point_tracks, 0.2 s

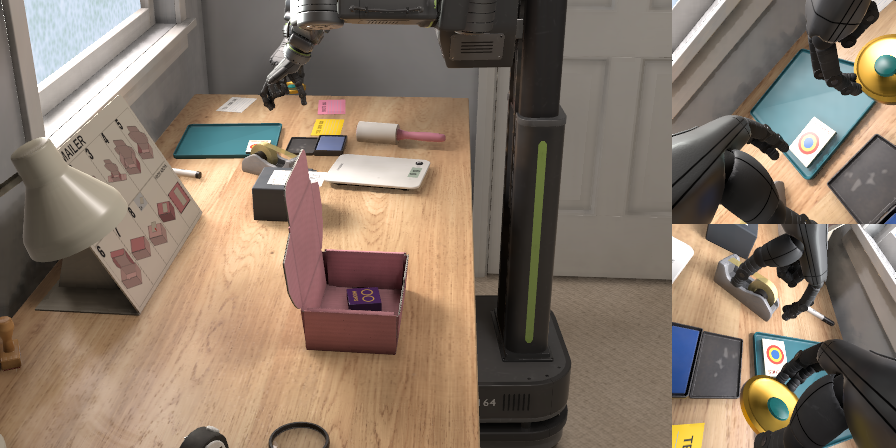R -110 -348 2398, 14 85 52, -65 47 -60, 47, tips 12 8 104, 20 67 105, 5 68 105, -9 36 47, -18 35 42. L -117 -289 2279, 19 91 37, 96 -9 -27, 68, tips 12 1 104, 20 -79 105, 5 -80 105, -8 -34 55, -18 -33 50. Base. Camera 1590, -2 -90 -43
0: (283.3, 39.2, 2.336)
1: (300.2, 79.2, 2.418)
2: (282.2, 89.5, 2.378)
3: (0.012, 0.008, 0.104)
4: (0.020, 0.067, 0.105)
5: (0.005, 0.068, 0.105)
6: (-0.009, 0.036, 0.047)
7: (-0.018, 0.035, 0.042)
10: (275.6, 53.0, 2.235)
11: (303.6, 99.8, 2.267)
12: (268.8, 104.2, 2.291)
13: (0.012, 0.001, 0.104)
14: (0.020, -0.079, 0.105)
15: (0.005, -0.080, 0.105)
16: (-0.008, -0.034, 0.055)
17: (-0.018, -0.033, 0.050)
base: (0.000, 0.000, 0.000)

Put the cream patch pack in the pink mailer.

0: (289.9, 35.7, 2.326)
1: (307.9, 77.2, 2.399)
2: (291.2, 84.9, 2.375)
3: (0.013, 0.035, 0.099)
4: (0.019, 0.055, 0.103)
5: (0.005, 0.056, 0.102)
10: (258.7, 62.2, 2.269)
11: (283.7, 109.0, 2.312)
12: (248.5, 111.7, 2.325)
13: (0.013, 0.001, 0.104)
17: (-0.018, -0.033, 0.049)
